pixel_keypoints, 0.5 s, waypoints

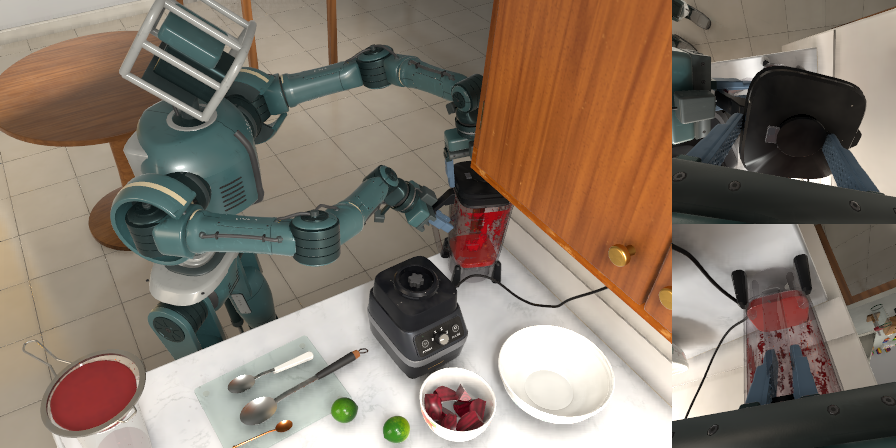R 253 -2 1505, 75 42 51, -13 -66 74, 16. L 301 -105 1420, 16 74 66, 98 -20 -3, 90. Base. Camera 1165, -3 -74 -67

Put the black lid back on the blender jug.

R572464499609502503607493495 L635363502656425502616437502 B500500500
